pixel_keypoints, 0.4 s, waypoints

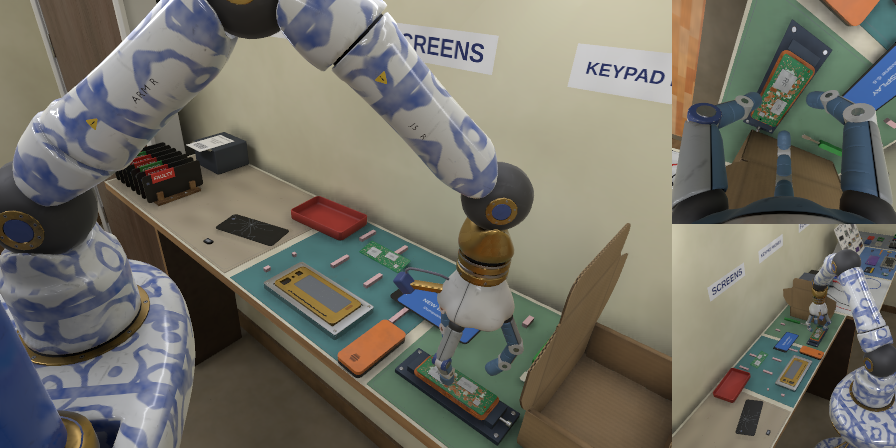R 174 186 615, 0 86 51, 71 -36 60, 58, tips 0 -37 147, 32 18 147, -32 19 147. Base. Camera 1360, -1 -86 -51

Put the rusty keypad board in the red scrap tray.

R633623528607743528636699521t500500500i500500500m500500500 B500500500
